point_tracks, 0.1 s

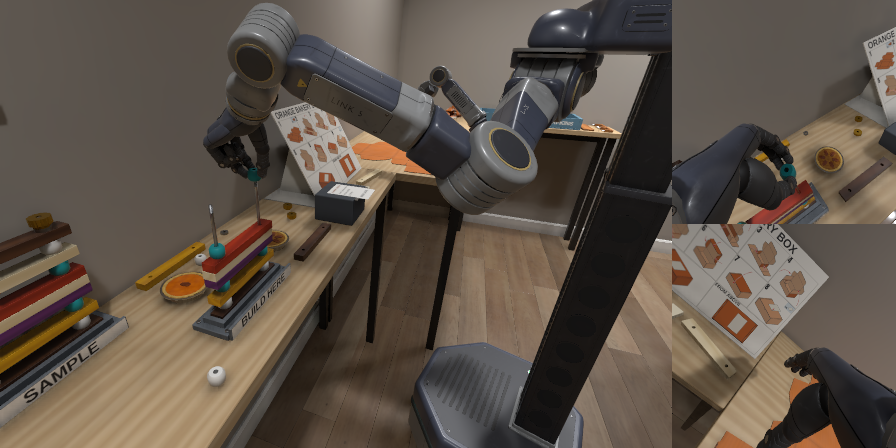R 238 -347 1311, -7 88 47, -96 -19 20, 96, tips 15 -12 123, 21 106 124, 4 106 125, -13 107 122, -28 104 102. L -139 -93 589, 15 70 70, 87 25 -43, 15, tips 16 -33 123, 24 -63 125, 6 -64 125, -10 -42 56, -22 -42 51. Base. Camera 412, 2 -90 -44
0: (402.8, 98.9, 1.254)
1: (412.9, 134.0, 1.299)
2: (382.5, 129.9, 1.323)
3: (0.015, -0.012, 0.123)
4: (0.021, 0.106, 0.124)
5: (0.004, 0.106, 0.125)
6: (-0.013, 0.107, 0.122)
7: (-0.028, 0.104, 0.102)
10: (227.6, 102.4, 0.504)
11: (261.4, 170.4, 0.581)
12: (245.8, 166.7, 0.596)
13: (0.016, -0.033, 0.123)
14: (0.024, -0.063, 0.125)
15: (0.006, -0.064, 0.125)
16: (-0.010, -0.042, 0.056)
17: (-0.022, -0.042, 0.051)
base: (0.000, 0.000, 0.000)

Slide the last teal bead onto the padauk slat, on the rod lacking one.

0: (402.9, 98.9, 1.254)
1: (412.9, 134.0, 1.299)
2: (382.6, 129.8, 1.323)
10: (228.5, 106.7, 0.508)
11: (258.7, 173.0, 0.587)
12: (249.6, 170.8, 0.596)
13: (0.017, -0.052, 0.117)
14: (0.022, -0.053, 0.122)
15: (0.006, -0.055, 0.121)
